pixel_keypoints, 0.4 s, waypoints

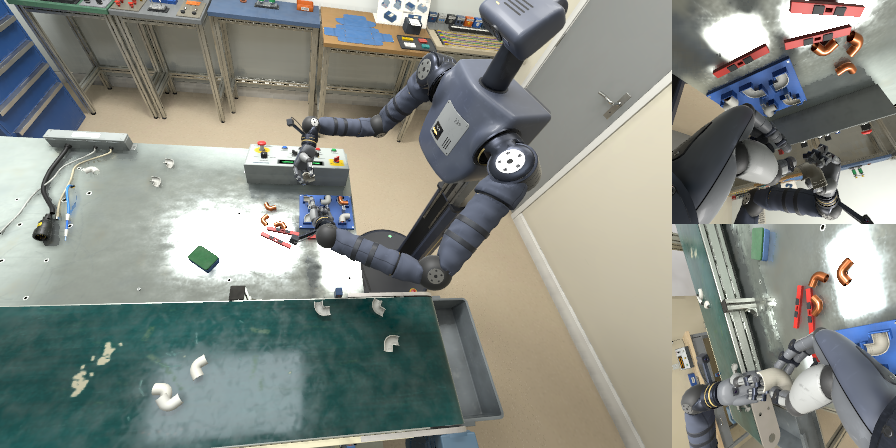R -106 -173 1037, 35 79 -51, -65 59 47, 21, tips 15 28 124, 23 64 125, 7 64 125, -9 41 63, -21 40 57. L -85 -80 1001, -27 -85 44, -5 -45 -89, 0, tips 15 -36 124, 16 -58 126, 6 -44 74, -10 -40 66, -22 -39 59. Base. Camera 1011, 13 -55 -83

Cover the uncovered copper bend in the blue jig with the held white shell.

R472382457493418520487425514t500502500i500499500m500499500l500500500 L484508500t500500500i499499500m500500499r500500499l500500500 B500500500
